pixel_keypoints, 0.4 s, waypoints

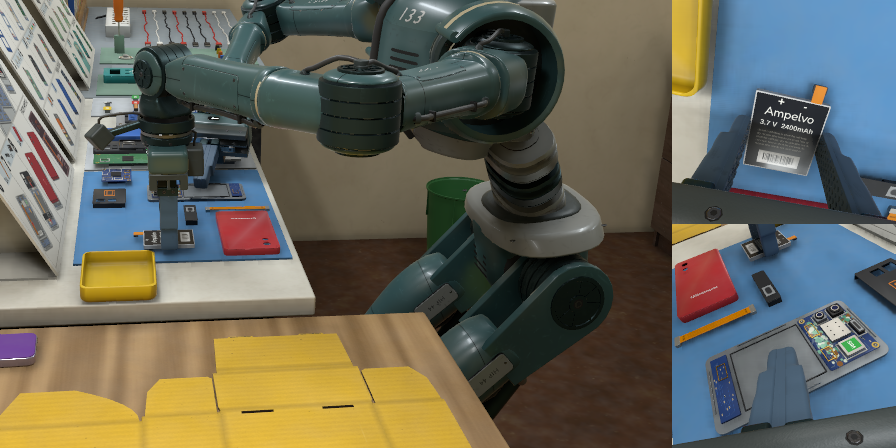R -200 -68 1522, -11 74 -67, -99 -8 8, 0. L -215 9 1313, -4 94 35, -18 -35 92, 53. Base. Camera 487, 5 -94 -34

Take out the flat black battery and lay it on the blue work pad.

R381363504372445504359444504 L332381503333500501335528504 B500500500
